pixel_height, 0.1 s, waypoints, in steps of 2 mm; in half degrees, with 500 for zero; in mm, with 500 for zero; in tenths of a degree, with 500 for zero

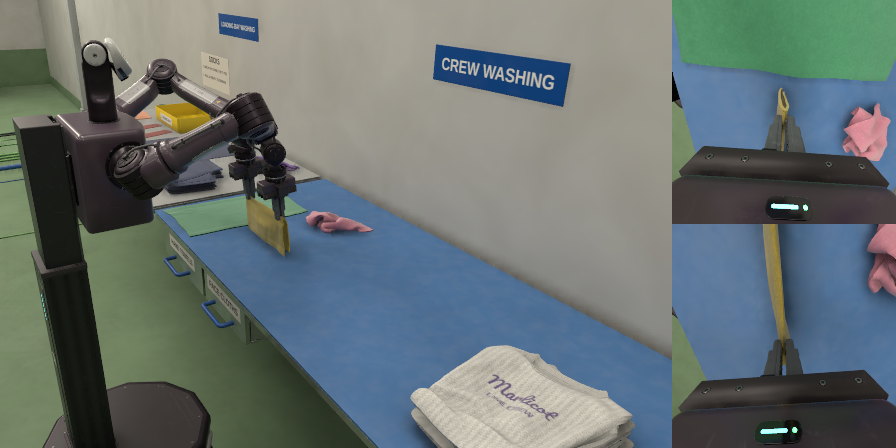R -160 673 1644, 7 100 5, 83 -9 55, 5. L -275 673 1820, 7 100 5, 83 -9 55, 6. Base. Camera 1629, 1 39 92, 100 -2 0

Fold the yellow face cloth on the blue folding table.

R269228460507500490499 L241206460508500489502 B500500500
